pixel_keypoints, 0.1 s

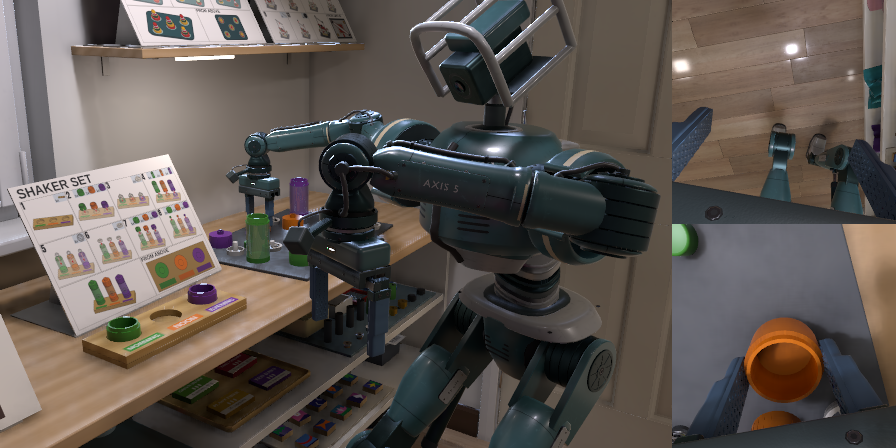R -209 -11 1847, -1 96 28, -80 -17 57, 57. L 13 128 841, -1 96 28, -57 -24 79, 110. Base. Camera 558, 1 -96 -28

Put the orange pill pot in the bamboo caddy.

R419414480429482482411476479 L511515500 B500500500
